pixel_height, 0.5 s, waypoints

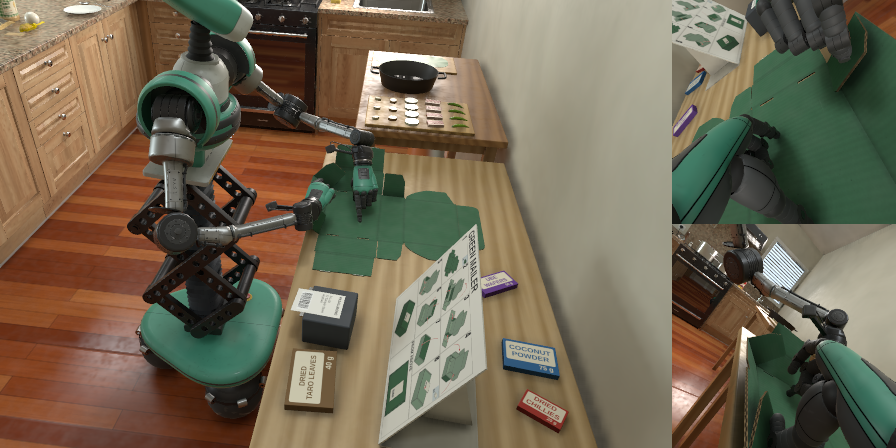R -7 875 1363, 18 77 61, 20 -64 75, 34, tips 15 14 109, 15 80 110, 6 44 74, -10 40 66, -21 39 59. L 116 923 1413, 1 100 0, -9 0 100, 73, tips 15 13 123, 15 -107 123, 6 -43 74, -10 -40 66, -21 -39 59. Base. Camera 935, 3 57 82, 100 -5 0

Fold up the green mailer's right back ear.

R340200115482514506501t501500500i499500500m500500500r500500500l500500500 L356211000501500501485t498488503i501503501m500500500r500500500l500500500 B500500500
